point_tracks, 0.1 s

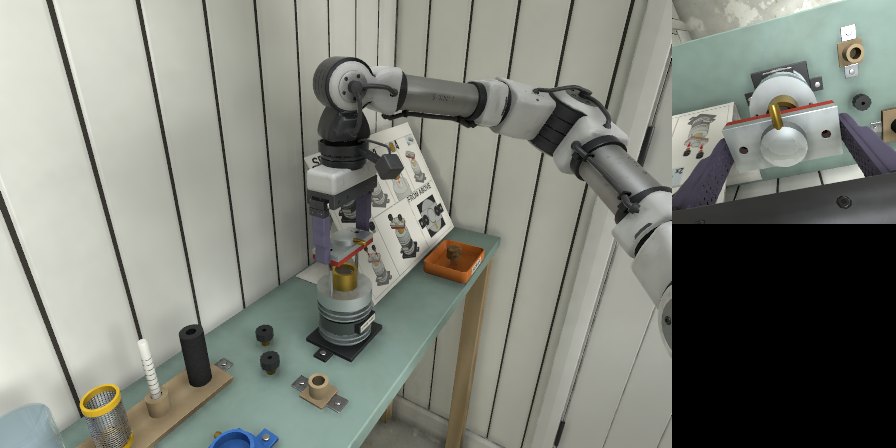R 12 25 601, 1 91 41, -57 34 -74, 96. Camera 445, -2 -91 -41
0: (342.6, 162.2, 0.552)
1: (363.0, 226.4, 0.644)
2: (320.0, 255.3, 0.558)

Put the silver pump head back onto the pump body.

0: (343.2, 166.2, 0.555)
1: (361.9, 230.5, 0.644)
2: (322.9, 257.2, 0.565)
